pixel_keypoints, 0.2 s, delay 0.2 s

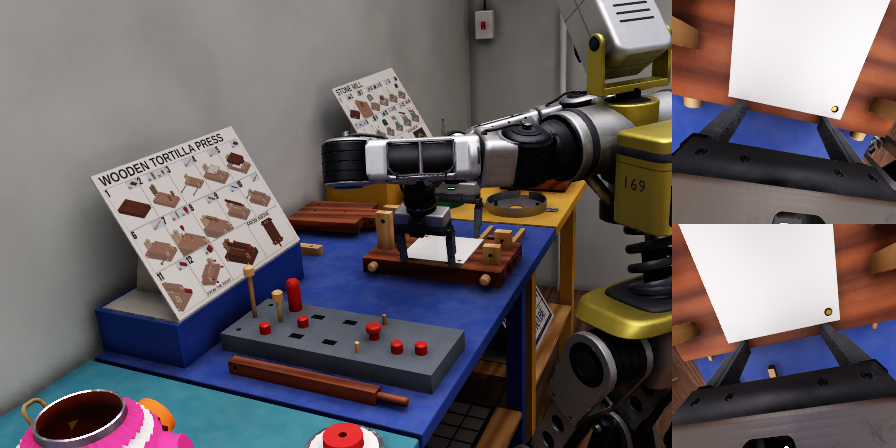R 282 18 1679, 2 98 19, -88 -8 47, 100. L 200 76 1535, 16 88 45, 88 8 -47, 100. Base. Camera 643, -9 -94 -33

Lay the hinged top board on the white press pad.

R618434502642512502594505502 L583477498615554498564546498 B500500500
